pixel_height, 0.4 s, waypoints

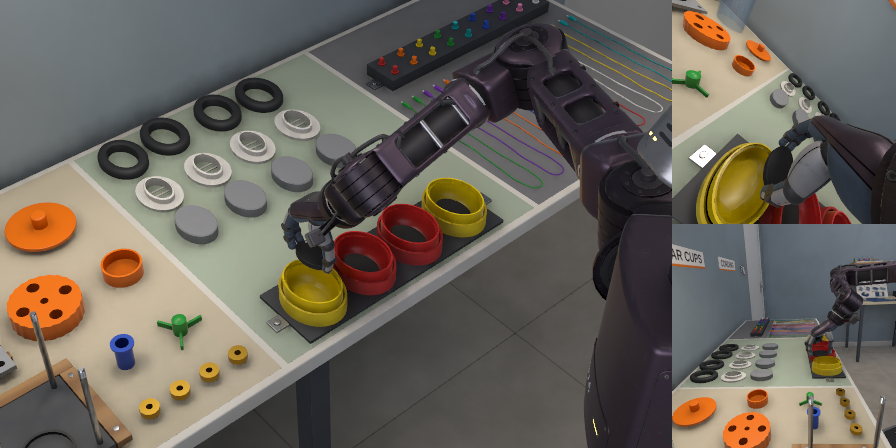R -42 990 1037, 0 100 1, -65 -1 76, 54, tips 13 6 104, 20 71 105, 5 74 106, -8 35 50, -18 34 46. Base. Camera 1061, -1 67 74, 100 1 0

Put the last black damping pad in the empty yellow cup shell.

R304265069499499499485t500505500i500499500m500496500r500500500l501500501
